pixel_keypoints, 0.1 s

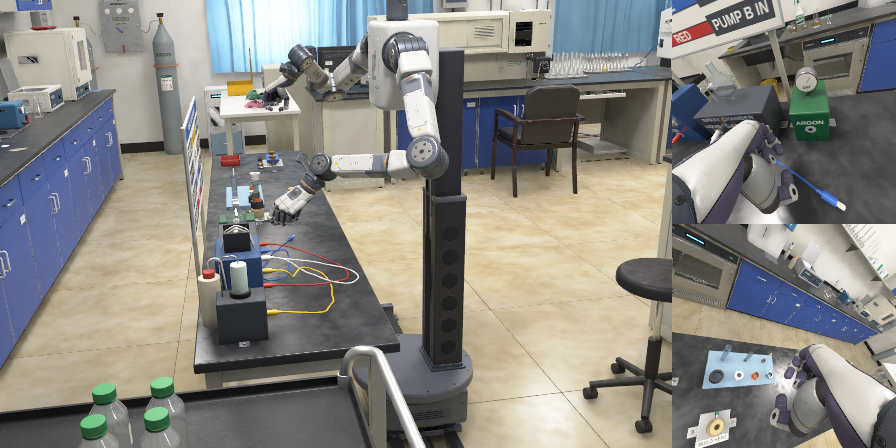R -219 -409 2485, 3 95 31, -91 -10 40, 12, tips 17 28 107, 18 66 108, 6 44 74, -10 40 66, -21 39 60. L -160 3 2065, -17 80 57, 82 -21 54, 12, tips 17 -28 106, 17 -66 108, 7 -43 74, -10 -40 66, -22 -39 60. Base. Camera 725, -3 -95 -32

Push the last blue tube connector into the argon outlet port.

R438283500t500500500i500500500m500500500r500500499l500500500 L448458506453504507440506510t500500500i499500500m500500500r500500500l500500500 B500500500
